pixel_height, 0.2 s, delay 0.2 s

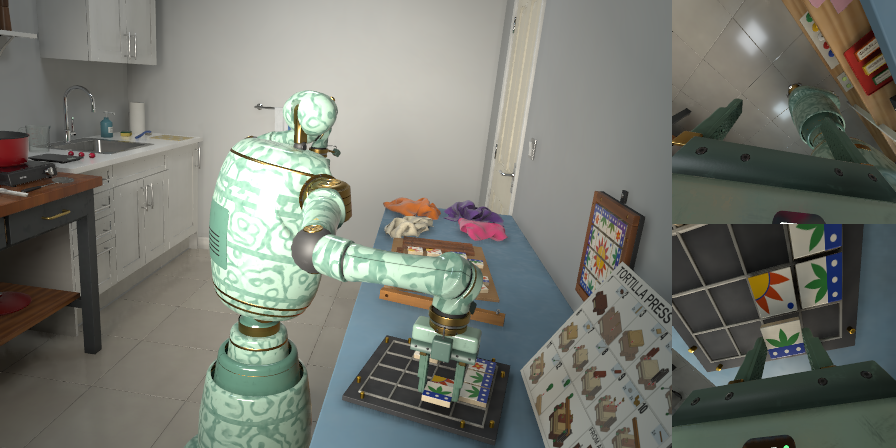R 219 520 841, 0 100 0, 92 0 -38, 49. L -45 403 1935, 0 100 0, 44 0 -90, 110. Base. Camera 569, 2 26 96, 100 -7 0

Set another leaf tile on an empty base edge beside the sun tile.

R438395033499500499490 L315188166 B500500500
